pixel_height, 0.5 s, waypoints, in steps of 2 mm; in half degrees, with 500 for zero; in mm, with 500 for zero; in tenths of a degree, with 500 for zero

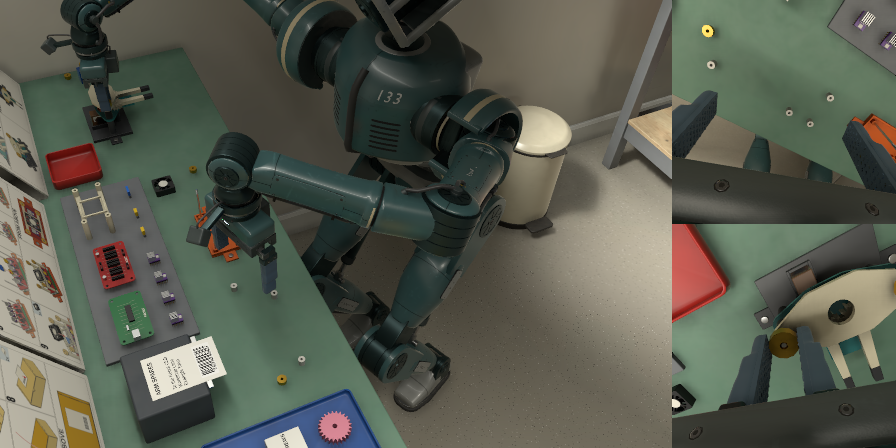R -477 927 1250, 0 100 1, -19 -1 98, 24. L -128 847 731, 0 100 0, -68 0 74, 110. Base. Camera 1839, 1 72 69, 100 -2 0

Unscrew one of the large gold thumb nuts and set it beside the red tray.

R105101456499371499488 L244262496 B500500500
